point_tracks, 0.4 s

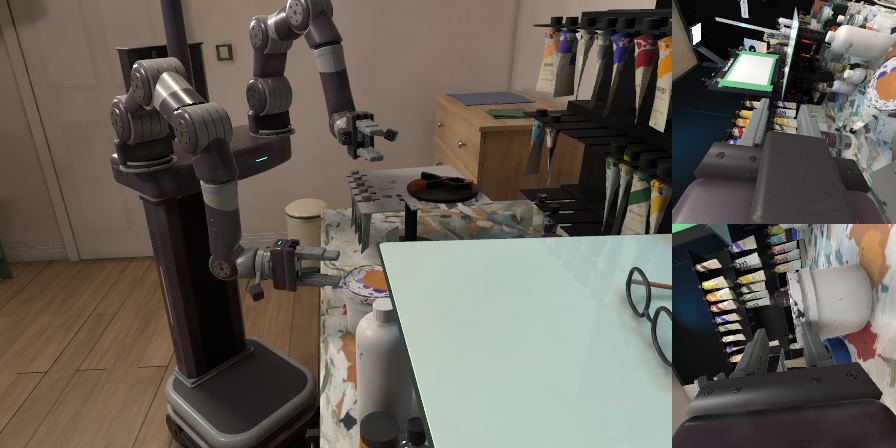R -5 88 966, 98 5 -21, 4 91 41, 46. L 78 -160 982, 26 37 -89, 4 92 39, 42. Camera 1370, -4 -92 -40
0: (274.9, 263.1, 0.991)
1: (331.7, 252.5, 0.953)
2: (333.1, 281.6, 0.979)
10: (356.1, 131.8, 1.089)
11: (373.9, 158.6, 0.994)
12: (373.5, 128.4, 0.970)

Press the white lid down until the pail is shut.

0: (277.4, 247.4, 0.974)
1: (336.4, 255.7, 0.953)
2: (334.5, 267.0, 0.964)
10: (356.2, 131.8, 1.089)
11: (374.0, 158.7, 0.994)
12: (373.5, 128.5, 0.970)
